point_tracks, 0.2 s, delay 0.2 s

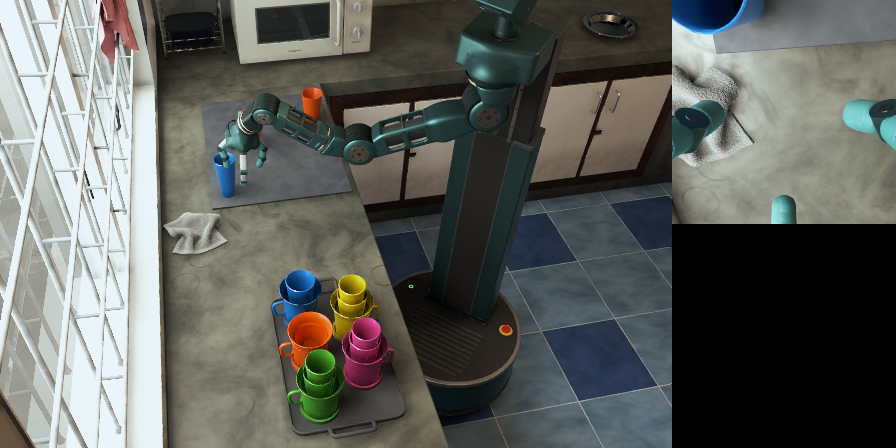R -262 -155 1872, -8 70 71, 92 33 -22, 86, tips 0 -52 152, 45 26 153, -44 25 152. Base. Camera 1375, 1 -72 -69
0: (241.8, 134.5, 1.787)
1: (225.9, 162.4, 1.884)
2: (259.2, 174.1, 1.860)
3: (0.000, -0.052, 0.152)
4: (0.045, 0.026, 0.153)
5: (-0.044, 0.025, 0.152)
base: (0.000, 0.000, 0.000)

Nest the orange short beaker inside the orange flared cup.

0: (242.0, 134.7, 1.787)
1: (226.1, 162.6, 1.883)
2: (259.4, 174.3, 1.860)
4: (0.045, 0.026, 0.152)
5: (-0.044, 0.026, 0.152)
base: (0.000, 0.000, -0.256)
